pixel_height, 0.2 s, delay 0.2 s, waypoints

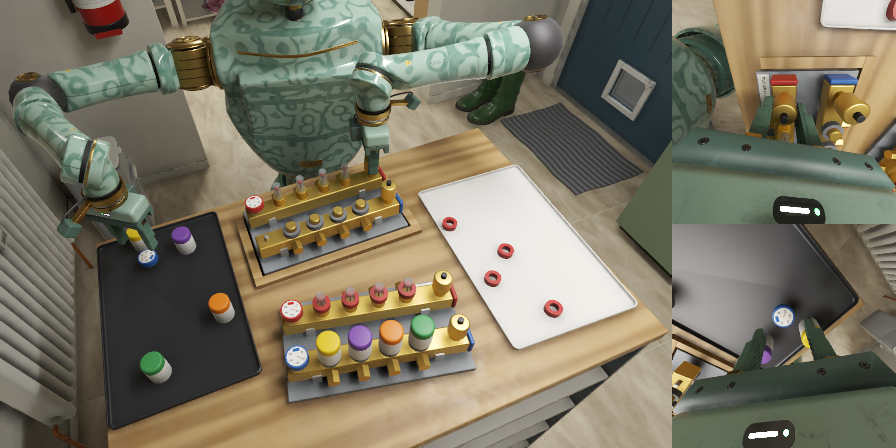R -417 684 529, 0 100 0, -97 0 26, 54. L 48 674 716, 0 100 0, 13 0 -99, 30. Base. Camera 767, -3 78 63, 100 4 0

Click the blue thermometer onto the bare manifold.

R136239083500498500500 L371161094499602500470 B500500500
